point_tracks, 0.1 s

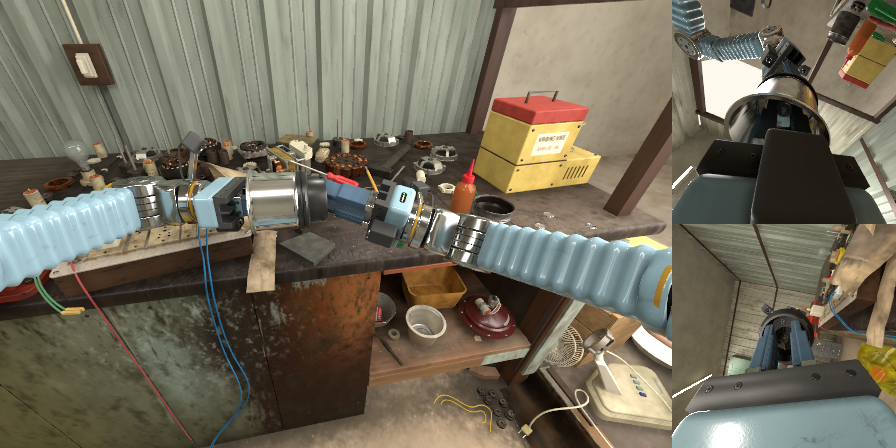R -12 -43 453, -94 -31 15, -5 56 82, 22. L -73 -36 443, 100 -1 -3, 2 -44 90, 21. Camera 416, 0 -82 -57
0: (402.6, 219.6, 0.435)
1: (328.0, 186.6, 0.436)
2: (327.1, 204.0, 0.470)
10: (209.3, 200.2, 0.447)
11: (289.2, 194.4, 0.461)
12: (284.6, 204.4, 0.424)

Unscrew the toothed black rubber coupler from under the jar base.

0: (390.9, 220.4, 0.438)
1: (316.2, 188.2, 0.429)
2: (315.4, 203.4, 0.466)
10: (221.5, 200.5, 0.448)
11: (300.4, 196.3, 0.455)
12: (296.7, 202.5, 0.425)
